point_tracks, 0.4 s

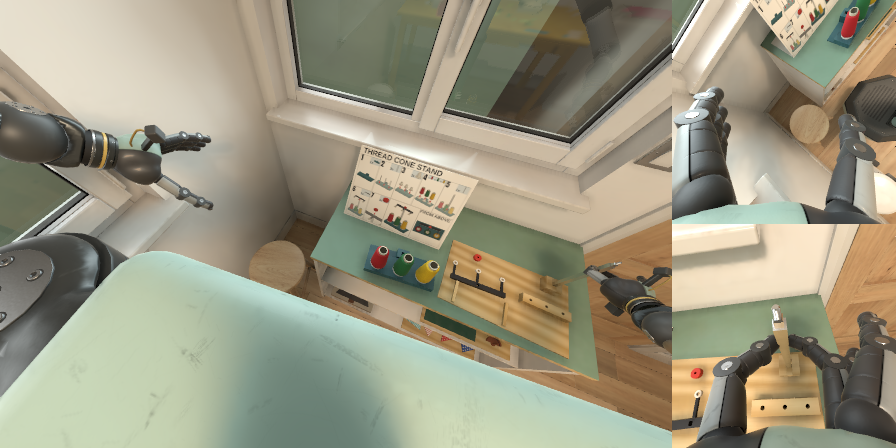R 774 140 656, 37 -34 86, 89 40 -23, 6, tips 0 -13 144, 23 86 141, 0 10 146, -23 85 143. L -301 -115 502, 52 3 85, 20 97 -16, 126, tips 0 76 145, 23 -74 147, 0 -74 147, -23 -74 147. Base. Camera 837, 0 -51 -86
0: (630.2, 296.2, 0.553)
1: (594.0, 268.7, 0.659)
2: (604.1, 272.6, 0.653)
3: (0.000, -0.013, 0.144)
4: (0.023, 0.086, 0.141)
5: (0.000, 0.010, 0.146)
6: (-0.023, 0.085, 0.143)
10: (131.4, 156.6, 0.400)
11: (204.4, 202.8, 0.491)
12: (197.3, 142.1, 0.513)
13: (0.000, 0.076, 0.145)
14: (0.023, -0.074, 0.147)
15: (0.000, -0.074, 0.147)
16: (-0.023, -0.074, 0.147)
base: (0.000, 0.000, 0.000)

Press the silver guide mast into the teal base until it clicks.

0: (643.9, 291.0, 0.520)
1: (604.2, 263.3, 0.626)
2: (612.6, 266.4, 0.621)
3: (0.000, 0.006, 0.134)
4: (0.023, 0.078, 0.145)
5: (0.000, -0.020, 0.129)
6: (-0.023, 0.089, 0.139)
10: (131.5, 156.7, 0.400)
11: (204.5, 202.8, 0.491)
12: (197.4, 142.0, 0.513)
